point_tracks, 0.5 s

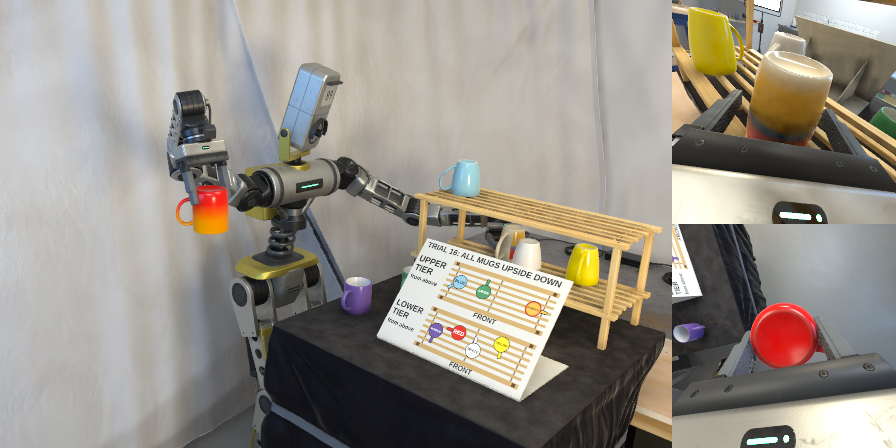R -281 -62 1479, 21 98 4, -71 19 -68, 76. L 548 67 2054, 1 42 -91, -100 -3 -2, 105. Base. Camera 784, 3 -96 -29
0: (197.7, 142.8, 1.474)
1: (227.2, 192.1, 1.512)
2: (191.3, 198.8, 1.447)
10: (502.2, 228.1, 2.163)
11: (491.3, 244.1, 2.053)
12: (531.3, 245.1, 2.056)
base: (0.000, 0.000, 0.000)

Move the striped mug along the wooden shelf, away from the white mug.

0: (197.6, 142.4, 1.474)
1: (225.3, 192.0, 1.509)
2: (193.2, 198.0, 1.450)
10: (502.1, 227.1, 2.164)
11: (499.4, 243.3, 2.054)
12: (523.2, 243.9, 2.056)
